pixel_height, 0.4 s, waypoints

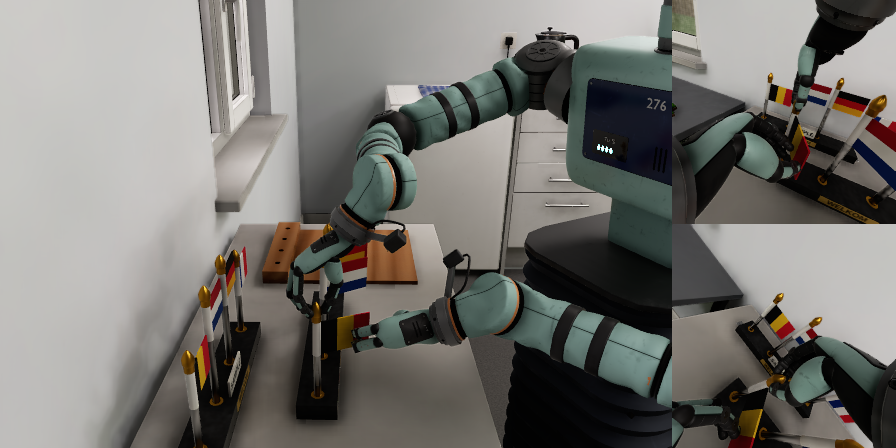R -32 423 710, 1 100 -1, -99 1 -13, 9, tips 12 29 103, 20 51 104, 5 50 104. L 38 472 721, -50 53 68, 80 0 60, 14, tips 12 -26 105, 18 -52 105, 4 -52 105. Base. Camera 589, 0 38 92, 100 1 0

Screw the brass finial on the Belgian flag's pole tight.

R316309164501580501491t500501500i500500500m500499500 L365332116500500500499t500499500m500500500 B500500500
